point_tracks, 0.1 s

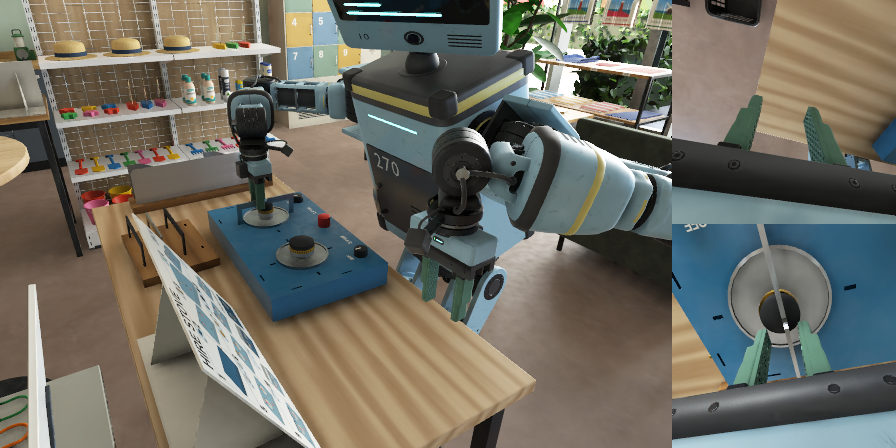R -202 -57 1196, -1 89 46, 49 40 -77, 30. L 152 110 655, 1 89 45, -57 -37 73, 46. Base. Camera 614, 0 -89 -46
0: (253.3, 156.6, 1.141)
1: (253.4, 197.4, 1.216)
2: (260.4, 204.5, 1.177)
10: (451.7, 225.0, 0.600)
11: (425.9, 289.4, 0.679)
12: (460.3, 312.3, 0.631)
base: (0.000, 0.000, 0.000)

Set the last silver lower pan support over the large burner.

0: (252.7, 149.2, 1.132)
1: (252.8, 190.7, 1.207)
2: (259.8, 197.7, 1.168)
